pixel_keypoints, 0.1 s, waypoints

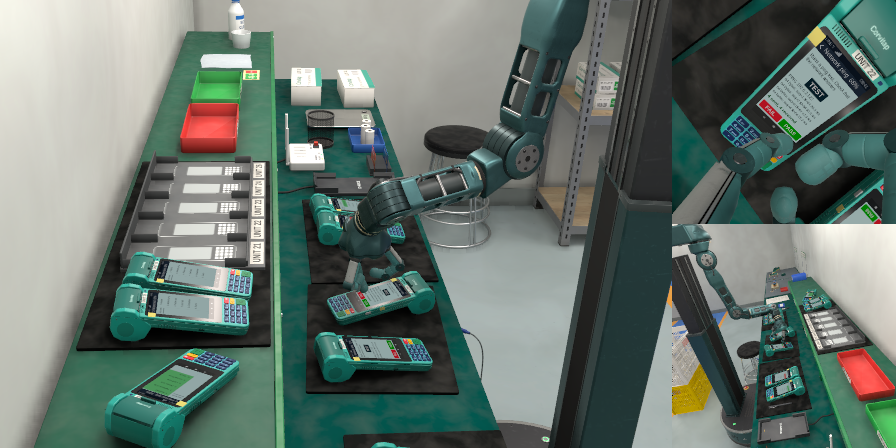R 55 123 1626, 0 83 55, 54 46 -70, 9, tips 0 0 153, 17 10 113, -17 10 113. Base. Camera 906, 3 -90 -44

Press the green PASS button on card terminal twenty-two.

R529515500523583501532598498t500499500i500500500m500500500
